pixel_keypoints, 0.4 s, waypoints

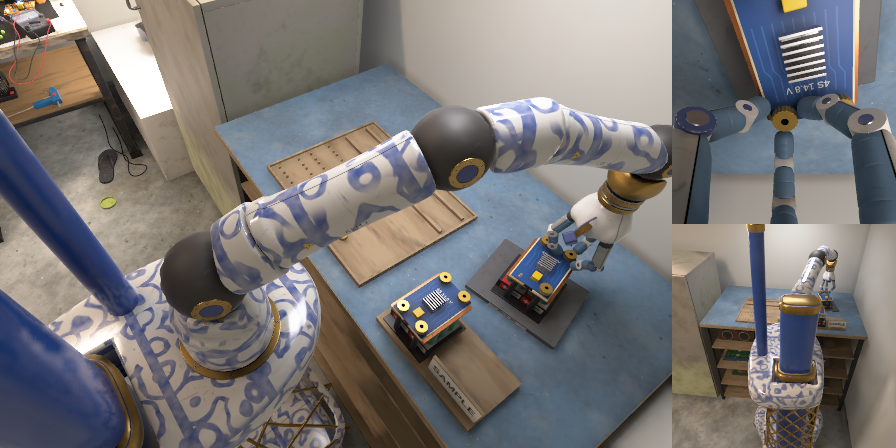R 436 55 774, -2 61 79, -6 -79 61, 27, tips 0 -22 146, 18 11 146, -19 11 146. Base. Camera 1597, 2 -61 -79

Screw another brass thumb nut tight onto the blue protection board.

R767482499746552508720534492t500500500i501499500m500500500 B500500500
